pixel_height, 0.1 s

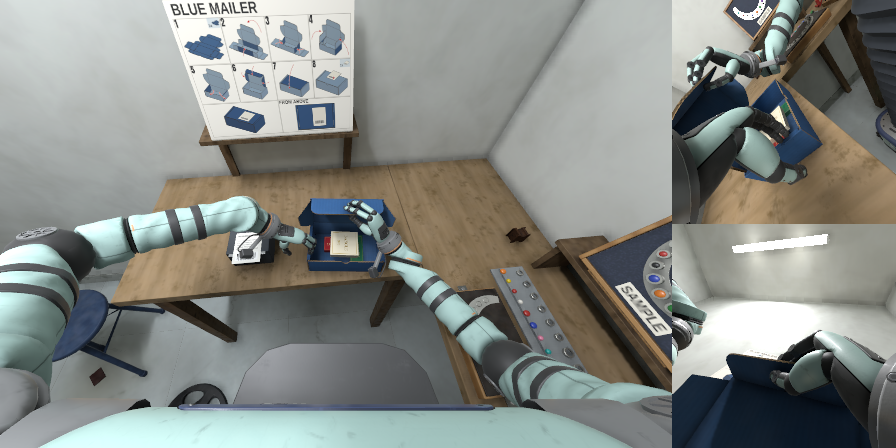R 34 467 387, -80 2 60, 0 -100 3, 2, tips 16 35 102, 19 50 107, 3 48 106. L -103 585 335, 7 100 1, -99 7 -9, 45, tips 13 -11 104, 17 -68 105, 4 -68 105. Base. Head 0 52. Camera 661, 0 80 59, 100 0 0

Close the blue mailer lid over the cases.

R348210191500500500512t499490502i500508499m500507499 L298251071499500501502t500500500i500500500m500498502 B500500500
